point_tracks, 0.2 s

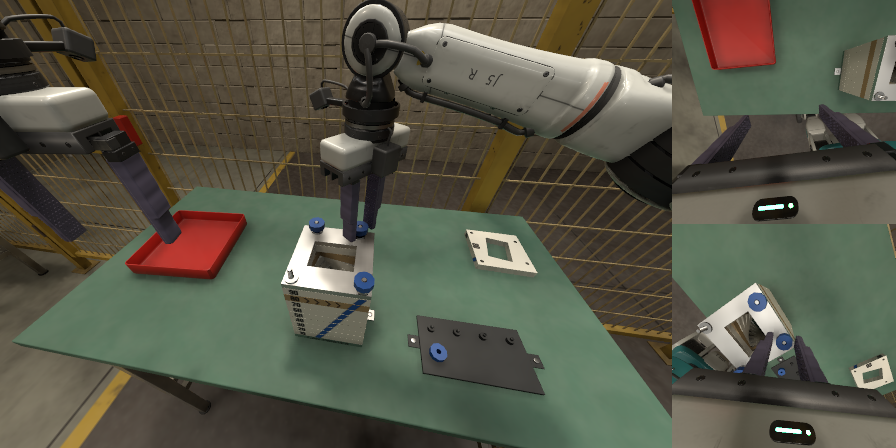R 43 5 403, 0 76 65, 76 -42 49, 40. L -294 9 305, 0 76 65, 100 2 -3, 128. Base. Head 1 41. Camera 473, 0 -76 -65
0: (364.4, 164.0, 0.325)
1: (346.4, 233.4, 0.388)
2: (370.1, 219.1, 0.418)
10: (43.6, 142.1, 0.226)
11: (172.0, 230.9, 0.303)
12: (66.0, 228.6, 0.307)
base: (0.000, 0.000, 0.000)
head: (0.019, 0.713)

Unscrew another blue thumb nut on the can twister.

0: (364.6, 163.8, 0.324)
1: (342.6, 228.4, 0.398)
2: (374.5, 223.5, 0.408)
